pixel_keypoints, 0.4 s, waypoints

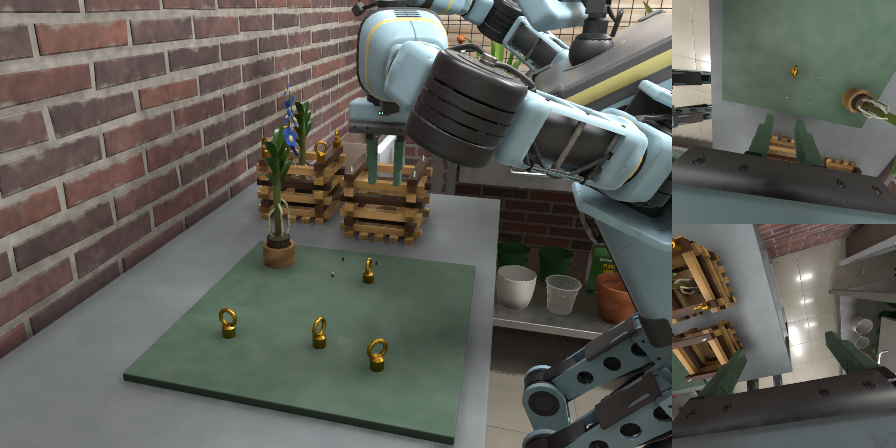R 125 -365 1332, 0 93 36, 29 -35 89, 110. L 79 -76 909, 0 93 37, -96 -11 26, 29. Base. Camera 433, 0 -93 -36

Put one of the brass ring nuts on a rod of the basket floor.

R554188500 L524439431507550434538556433 B500500500
